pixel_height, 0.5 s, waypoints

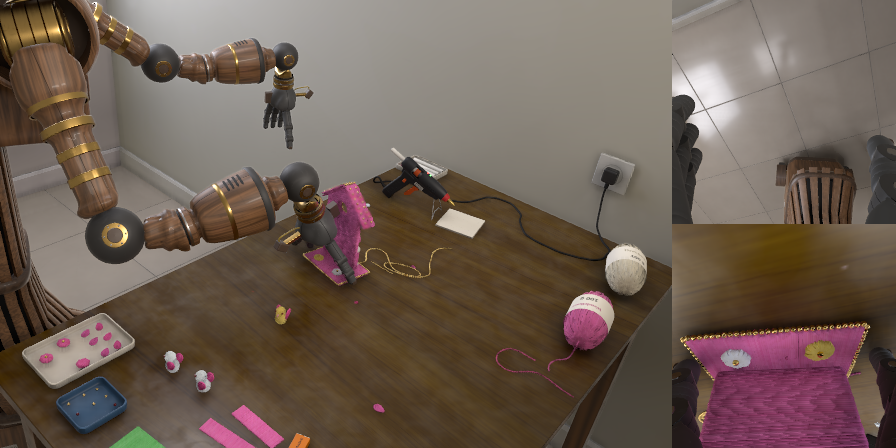R 58 794 1129, 32 91 25, -61 0 79, 126, tips 0 -76 145, 23 98 134, 0 74 147, -23 101 131. L -92 800 1771, 0 100 0, 40 0 -92, 126, tips 0 76 145, 23 -74 147, 0 -74 147, -23 -74 147. Camera 814, 5 53 85, 100 -9 0

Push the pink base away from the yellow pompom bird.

R324254019500505500500t500500500i500505495m500499500r500502498 L280132013500500500500
